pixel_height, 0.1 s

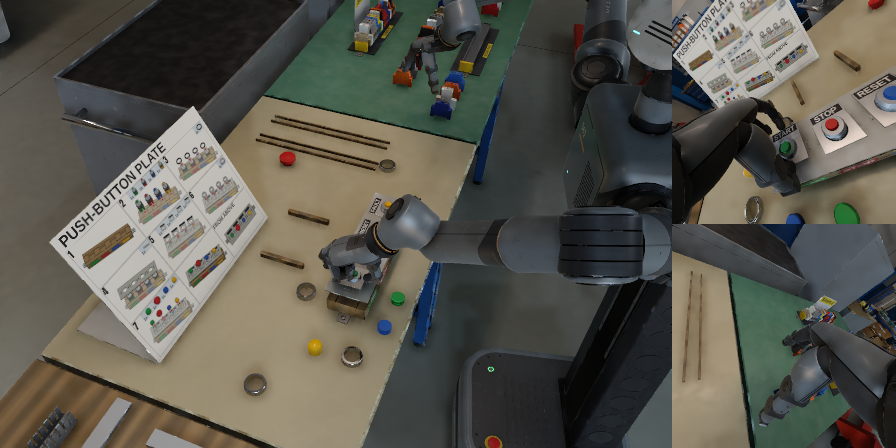R 213 838 1363, 0 100 0, -45 0 89, 96, tips 17 -13 122, 29 106 123, 6 107 125, -18 107 121. L 25 922 780, 0 100 0, 97 0 -24, 33, tips 17 -13 110, 27 -80 111, 6 -45 64, -14 -43 57. Base. Camera 991, 0 71 71, 100 0 0

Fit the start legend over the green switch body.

R421077153 L349279062500500500485t501492499i499508498m500500500r500500500 B500500500
